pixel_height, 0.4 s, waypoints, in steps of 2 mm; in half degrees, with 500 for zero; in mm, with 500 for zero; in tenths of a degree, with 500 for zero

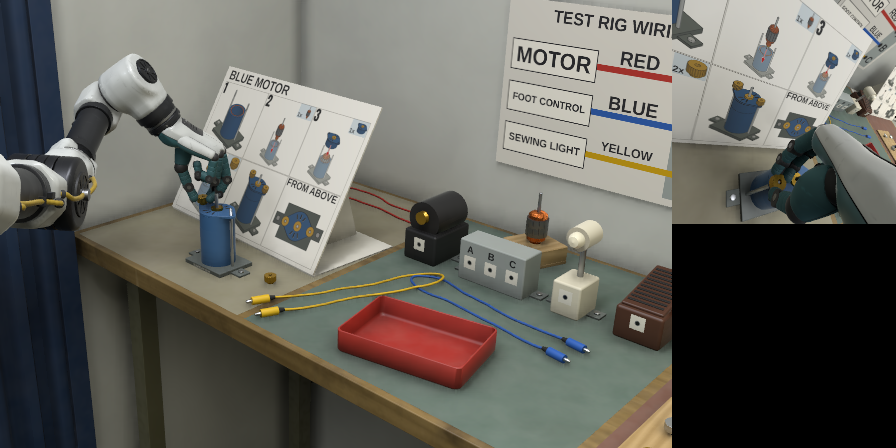R -215 499 1355, 0 100 -1, 98 0 19, 11, tips 16 33 124, 24 59 125, 6 59 125, -10 40 61, -21 40 55. Base. Camera 1477, 1 38 93, 100 -2 0

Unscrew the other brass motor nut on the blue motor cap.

R202193489500421500489t501523491i497488496m499490495r500500496l500500498 B500500500
